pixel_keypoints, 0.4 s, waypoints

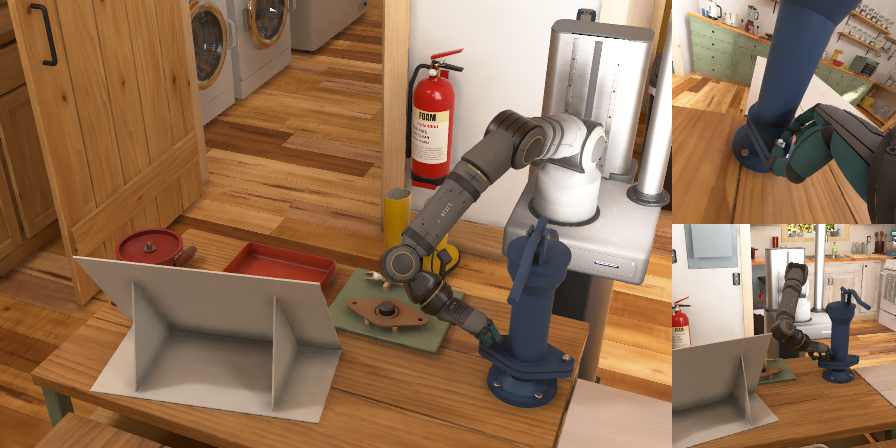R 269 208 1469, 47 64 61, 61 27 -75, 5, tips 17 26 90, 15 49 92, 6 37 53. Base. Camera 1035, -2 -85 -53

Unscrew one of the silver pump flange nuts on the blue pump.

R626624498645671502658676503t499499500i500501500m500499500 B500500499
